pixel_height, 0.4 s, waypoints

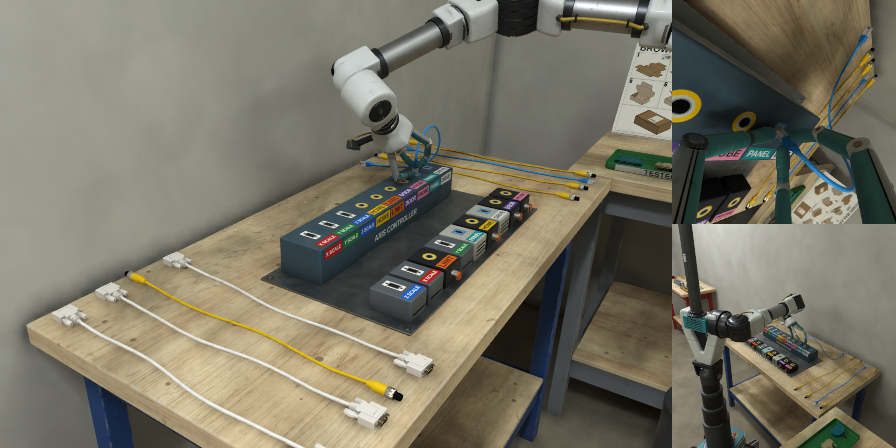R 174 434 1276, 39 66 65, 28 -75 59, 15, tips 0 -17 199, 11 7 202, -10 5 201. Base. Camera 532, 0 41 91, 100 0 0

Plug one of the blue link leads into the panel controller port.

R413166096500500500485t500500500i489497497m511499497 B500500500
